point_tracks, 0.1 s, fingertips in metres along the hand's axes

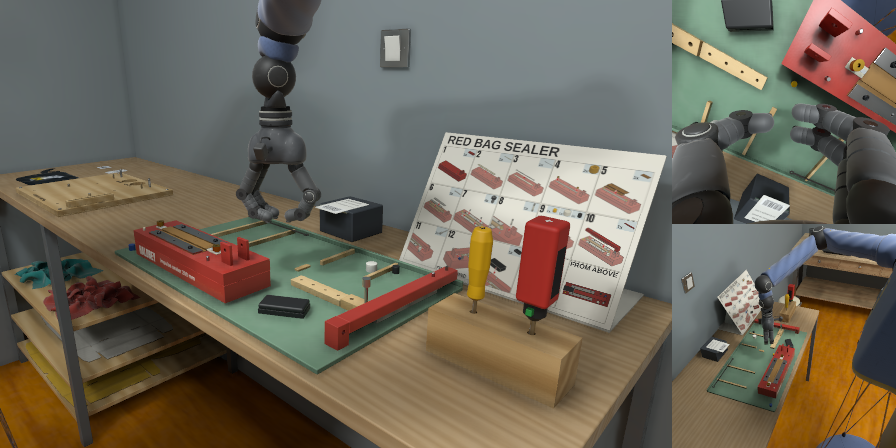R -108 -8 962, 1 96 28, -95 -8 31, 19, tips 0 -23 158, 15 18 159, -15 19 159. Camera 406, 0 -95 -30
0: (276.3, 156.4, 0.929)
1: (288.2, 219.7, 0.955)
2: (269.4, 218.0, 0.968)
3 thumb: (0.000, -0.023, 0.158)
4 index: (0.015, 0.018, 0.159)
5 middle: (-0.015, 0.019, 0.159)

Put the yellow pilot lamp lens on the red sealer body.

0: (279.6, 158.5, 0.932)
1: (290.5, 221.6, 0.958)
2: (274.1, 219.9, 0.972)
3 thumb: (0.000, -0.021, 0.157)
5 middle: (-0.015, 0.018, 0.159)
